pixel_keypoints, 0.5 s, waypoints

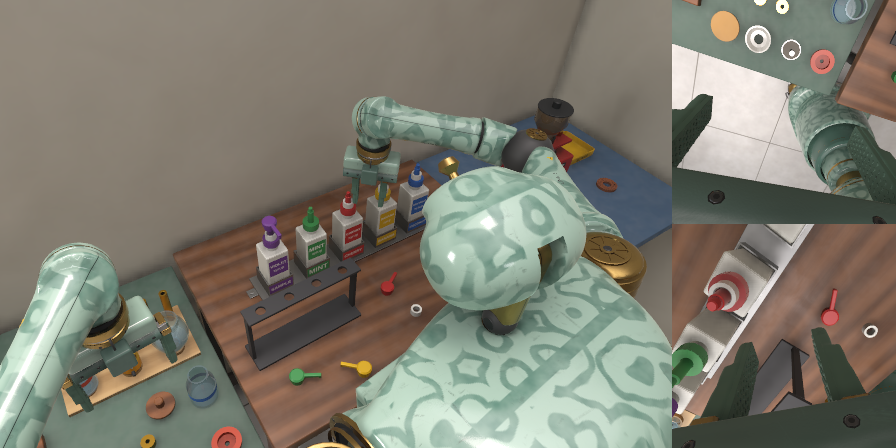R 70 -55 1139, -3 70 71, 98 15 -10, 45. L -285 211 722, -1 71 71, 79 -42 44, 110. Base. Camera 993, 2 -71 -71

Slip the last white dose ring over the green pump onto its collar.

R584526505563582501592582507 L268652500338689500247766500
